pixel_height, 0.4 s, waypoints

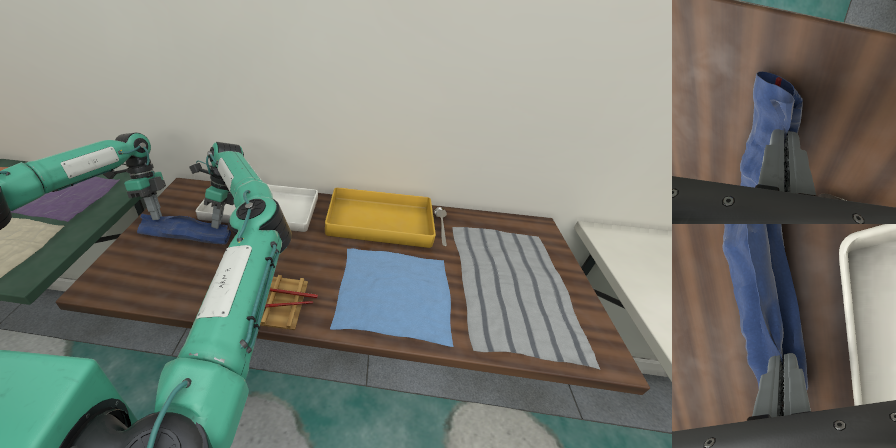R -332 654 815, -24 94 -24, 12 27 95, 2. L -520 652 844, 17 94 -29, 14 27 95, 2. Base. Camera 698, 2 62 78, 100 -4 0

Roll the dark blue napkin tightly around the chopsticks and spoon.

R212224058508500499502 L150215061500501499498 B500500500
